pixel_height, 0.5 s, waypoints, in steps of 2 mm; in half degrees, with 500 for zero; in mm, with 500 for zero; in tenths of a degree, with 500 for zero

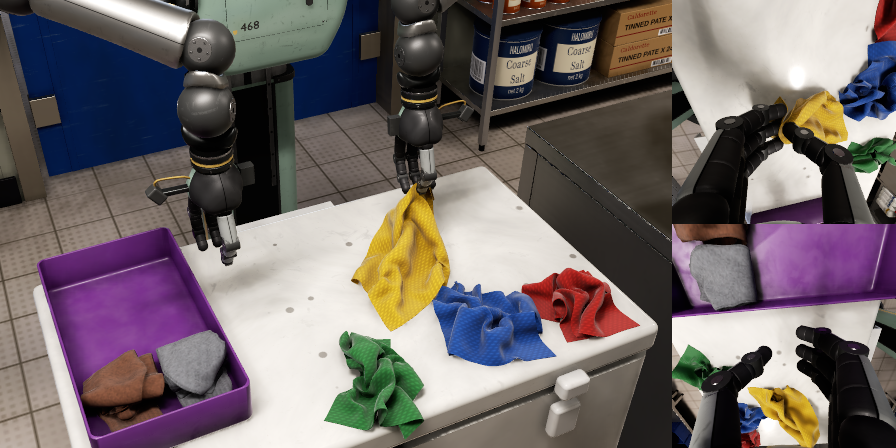R -172 779 978, 0 100 1, -43 -1 90, 27, tips 0 -23 145, 23 22 146, 0 21 146, -23 22 147. L 142 809 1183, 5 99 -14, 26 -15 -95, 0, tips 0 7 142, 23 -6 145, 0 -10 146, -23 -6 144. Base. Camera 1780, 0 60 80, 100 0 0

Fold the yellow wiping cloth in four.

R221245501500500500501t500500500i500500500m500500500r500500500 L424180474498504501500t500497498i500500500m500504498r500500500 B500500500
